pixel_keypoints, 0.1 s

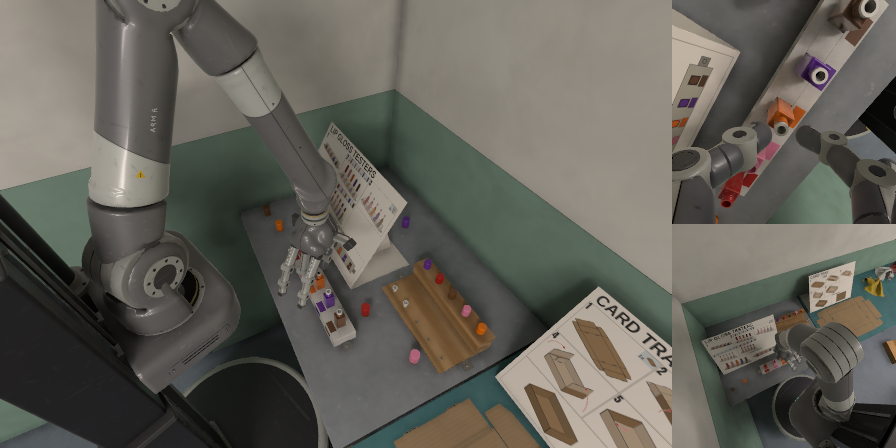R -46 113 897, 0 73 68, -57 56 -60, 21, tips 0 -23 175, 30 103 173, 0 21 178, -30 102 173. Base. Camera 831, -3 -70 -72

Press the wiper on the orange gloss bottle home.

R476515487485556490473574485t500498500i500517488m500502500r500518488 B500500500
